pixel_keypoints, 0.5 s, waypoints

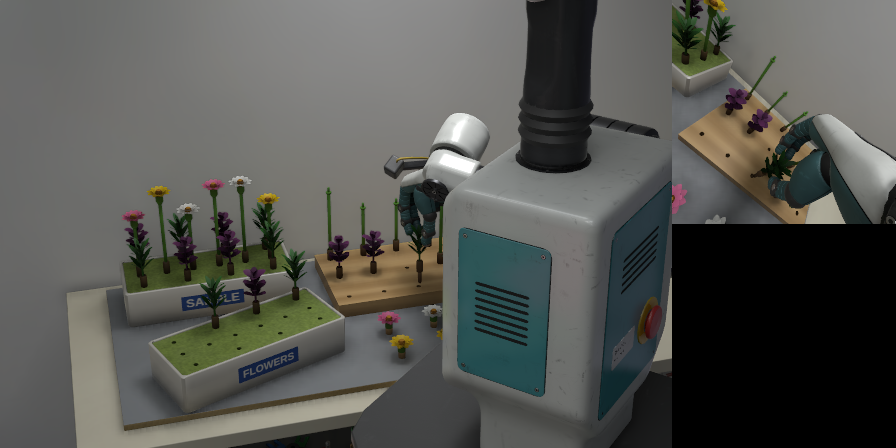R 136 13 1831, 3 89 46, -38 -41 83, 29, tips 15 23 124, 23 68 126, 7 68 125, -10 40 61, -21 40 55. Base. Camera 989, -2 -89 -46

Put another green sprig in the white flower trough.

R550390466556499472543488463t501511498i500495498m500495498r500501497l500501498 B500500500
